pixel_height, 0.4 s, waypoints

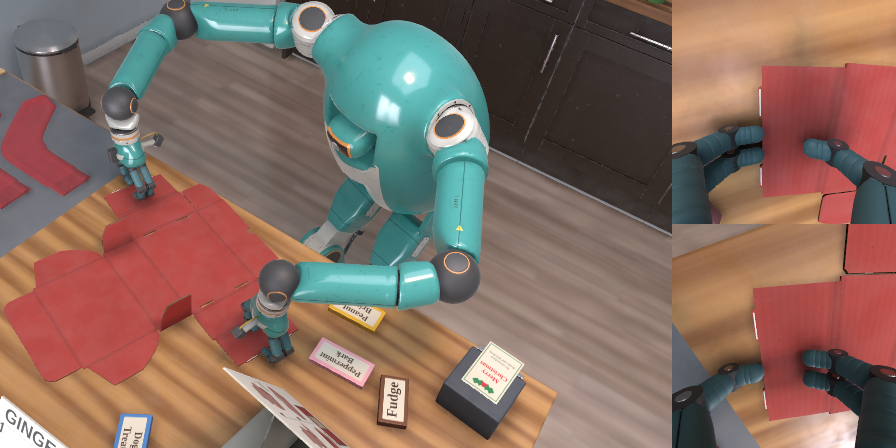R -336 1126 1116, 8 99 -11, 63 -14 -76, 36, tips 0 -28 128, 12 26 130, -12 26 130. L -12 1125 729, -10 99 12, -63 -16 76, 36, tips 0 27 129, 12 -27 130, -12 -26 130. Base. Camera 1128, 9 72 68, 99 -12 0

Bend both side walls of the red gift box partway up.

R138192006499499498490t500502502i500500500m500500500 L258334007503501501490t500500500i500500501m500500500
